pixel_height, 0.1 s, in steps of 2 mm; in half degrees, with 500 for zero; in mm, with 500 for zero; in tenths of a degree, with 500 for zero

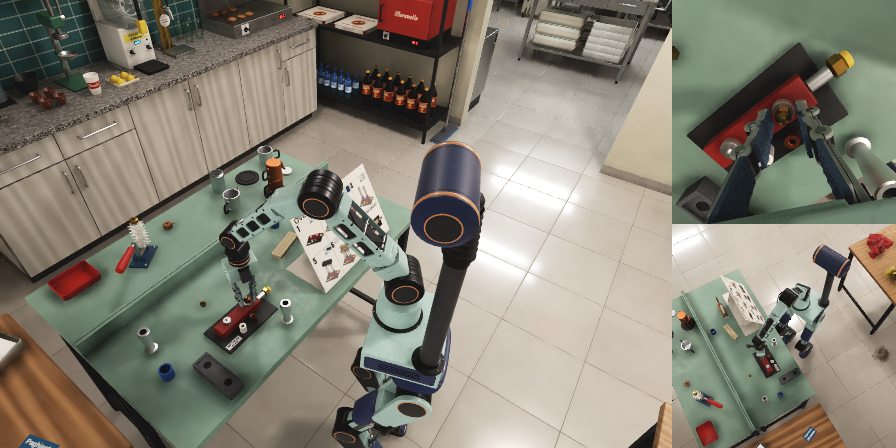R -283 1125 899, -1 100 0, 86 0 51, 29. Base. Camera 1199, 1 66 75, 100 -1 0

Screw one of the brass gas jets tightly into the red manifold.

R246296037500480500500 B500500500
